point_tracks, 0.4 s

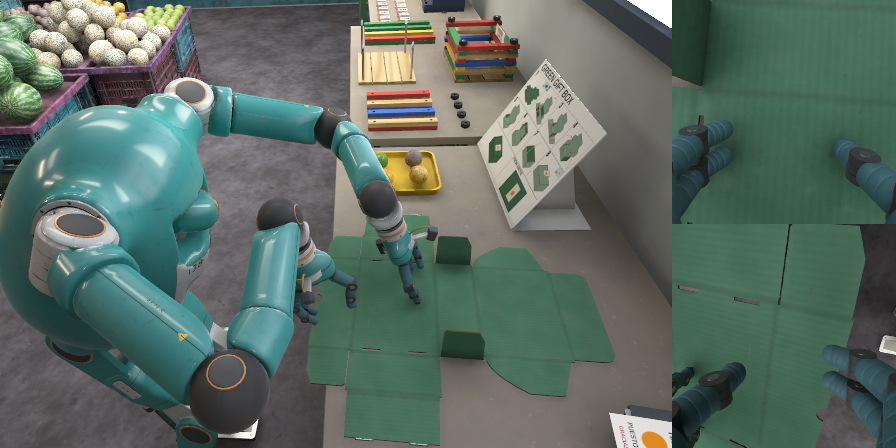R -9 159 937, 35 71 61, -93 32 16, 59, tips 0 -38 145, 12 37 146, -12 38 147. L 171 121 1063, 39 71 58, -9 66 -75, 78, tips 0 48 146, 12 -47 147, -12 -48 146. Base. Camera 790, -4 -78 -63
0: (305.9, 265.3, 0.864)
1: (349.6, 300.8, 0.931)
2: (311.0, 313.1, 0.943)
3: (0.000, -0.038, 0.145)
4: (0.012, 0.037, 0.146)
5: (-0.012, 0.038, 0.147)
10: (396.4, 240.6, 0.994)
11: (415.0, 296.7, 1.027)
12: (413.6, 262.7, 1.100)
13: (0.000, 0.048, 0.146)
14: (0.012, -0.047, 0.147)
15: (-0.012, -0.048, 0.146)
base: (0.000, 0.000, 0.000)

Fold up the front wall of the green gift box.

0: (293.0, 277.9, 0.902)
1: (336.4, 316.3, 0.958)
2: (299.6, 322.4, 0.982)
3: (0.000, -0.039, 0.145)
5: (-0.012, 0.037, 0.146)
10: (396.4, 242.9, 0.999)
11: (414.5, 299.0, 1.032)
12: (413.2, 264.8, 1.106)
13: (0.000, 0.050, 0.146)
15: (-0.012, -0.047, 0.148)
